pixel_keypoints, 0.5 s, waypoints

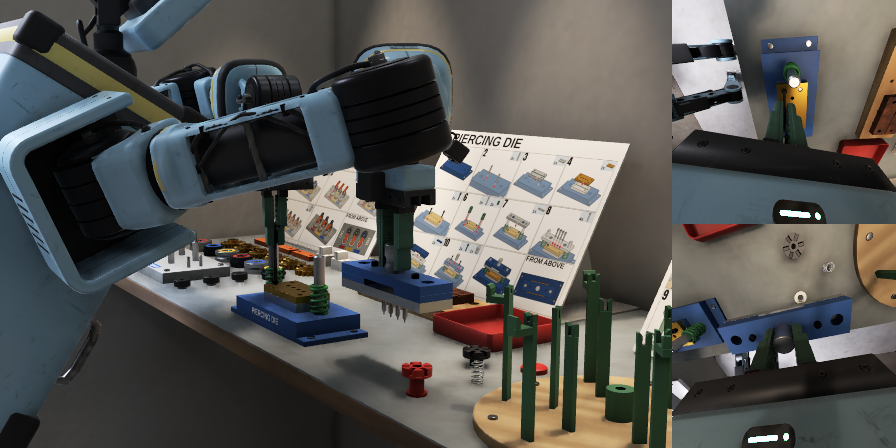R 74 44 1290, 1 99 15, 51 13 -85, 24. L -92 19 1549, 0 99 15, 97 -4 23, 4. Base. Camera 384, 0 -99 -15

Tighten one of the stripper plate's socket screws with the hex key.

R556403499552542492561547507 L436400500441519493434516507 B499500500
